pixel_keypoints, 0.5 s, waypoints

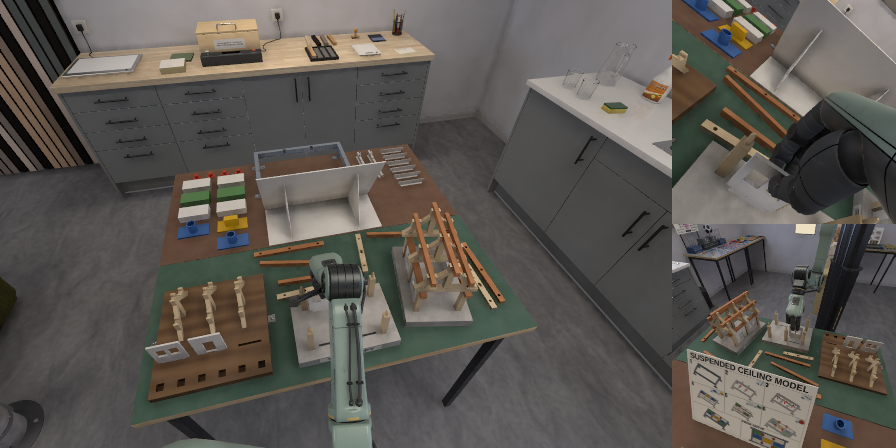R -37 177 876, -1 66 75, -23 -73 64, 0, tips 20 46 148, 31 65 150, 8 65 149, -13 51 68. Base. Head 44 45. Camera 863, 0 -70 -71

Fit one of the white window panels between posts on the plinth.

R483557511485598513484588512t502513495i499494498m499494497r500500500 B500500499
